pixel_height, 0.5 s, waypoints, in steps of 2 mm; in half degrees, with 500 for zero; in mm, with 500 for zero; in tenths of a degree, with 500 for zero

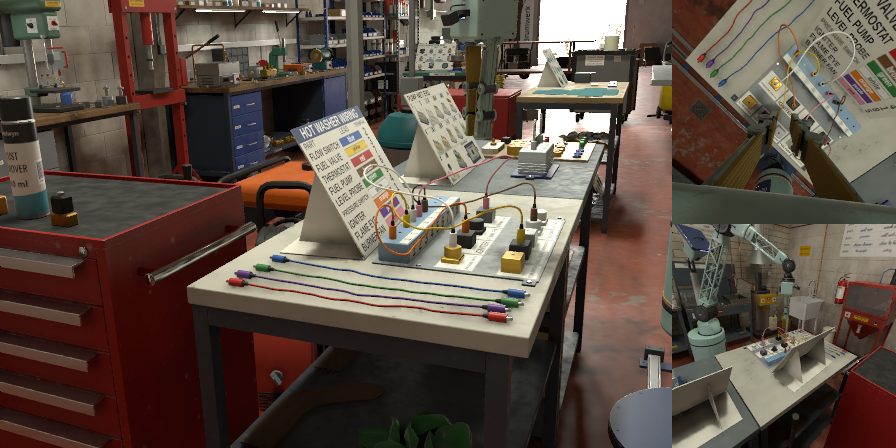R 274 190 1318, -2 100 1, -27 -1 96, 26. Base. Camera 1315, -1 28 96, 100 3 0

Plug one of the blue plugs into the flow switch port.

R403168532504540553500 B500500500
